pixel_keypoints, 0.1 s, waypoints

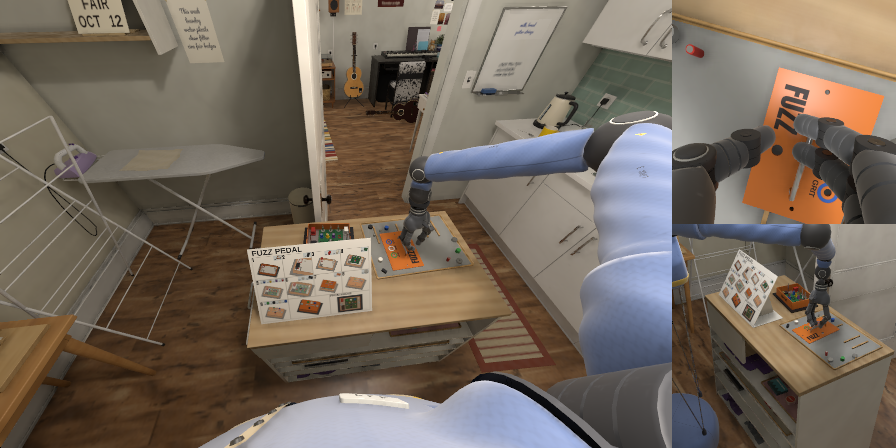R 347 85 990, 15 75 65, -92 34 -18, 17, tips 0 -20 176, 15 19 178, -15 20 179. Base. Camera 866, 0 -68 -73

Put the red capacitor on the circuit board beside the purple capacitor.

R586499499588527499580531498t500500500i500500500m500500500 B500500500
